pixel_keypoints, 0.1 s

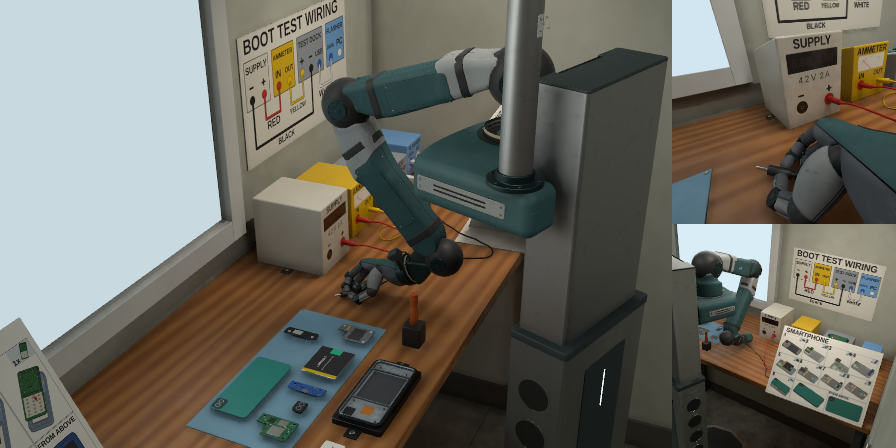R 20 154 1789, -70 71 8, -33 -43 84, 1, tips 18 35 105, 18 57 108, 6 44 67. Base. Camera 1755, -4 -89 -45

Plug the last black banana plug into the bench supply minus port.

R549549500509612502507607499t500503499i501495498m500500500 B500500500
